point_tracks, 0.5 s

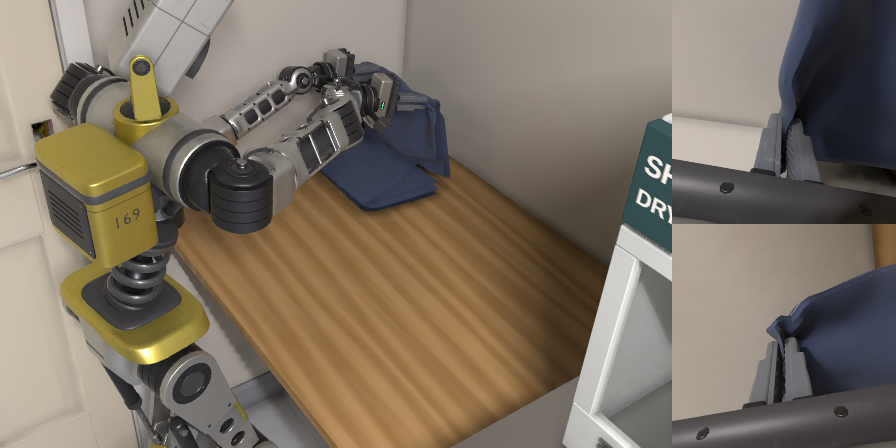R 186 -269 1822, 90 -4 43, -19 85 48, 5. L 88 -359 1940, 85 -19 49, -12 84 53, 7. Base. Camera 1900, 1 -80 -60
0: (371.2, 99.8, 1.770)
1: (420.6, 95.6, 1.816)
2: (417.9, 106.1, 1.828)
10: (328.7, 75.3, 1.881)
11: (371.5, 75.6, 1.948)
12: (373.2, 64.9, 1.933)
base: (0.000, 0.000, 0.000)

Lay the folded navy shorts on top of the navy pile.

0: (359.6, 112.5, 1.773)
1: (409.2, 110.2, 1.819)
2: (407.0, 118.5, 1.829)
10: (318.4, 88.2, 1.883)
11: (361.5, 88.4, 1.950)
12: (363.1, 77.9, 1.936)
